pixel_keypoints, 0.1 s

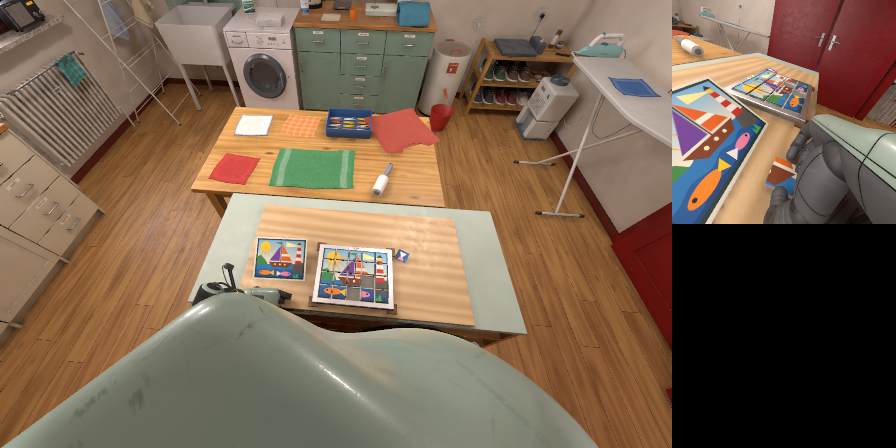R -227 262 952, 4 26 97, 99 9 -6, 27, tips 22 24 128, 22 89 131, 8 53 90, -13 48 79. Base. Head 46 55. Camera 952, 0 -57 -82

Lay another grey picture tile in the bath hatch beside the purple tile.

R428605502435604501442606502t500508500i501491500m500499500r500500499 B500500500 E500500
